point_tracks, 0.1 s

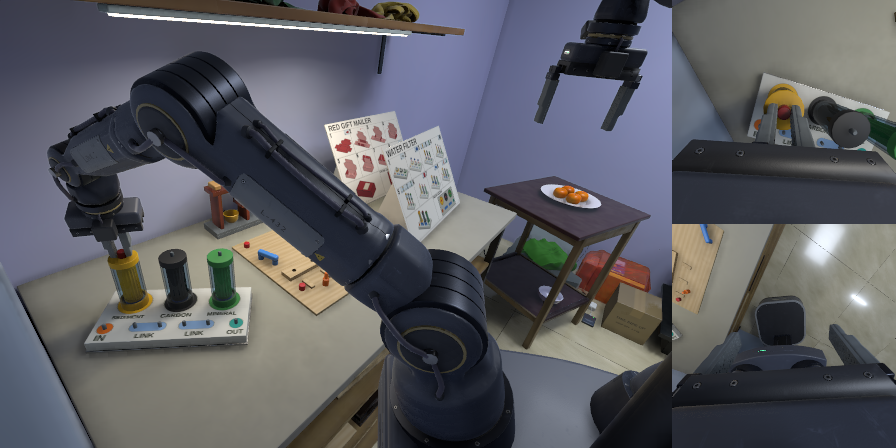R 436 -190 631, -9 86 50, 99 13 -6, 110. L -434 52 696, -18 69 70, 94 -10 34, 16. Base. Camera 603, 8 -86 -50
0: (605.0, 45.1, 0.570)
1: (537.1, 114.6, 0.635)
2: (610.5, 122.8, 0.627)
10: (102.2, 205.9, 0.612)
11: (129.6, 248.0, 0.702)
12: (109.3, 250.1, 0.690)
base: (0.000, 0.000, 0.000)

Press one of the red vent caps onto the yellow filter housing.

0: (604.1, 44.6, 0.571)
1: (536.5, 114.2, 0.635)
2: (609.9, 122.3, 0.627)
10: (104.3, 213.2, 0.620)
11: (129.6, 254.9, 0.707)
12: (113.8, 256.8, 0.698)
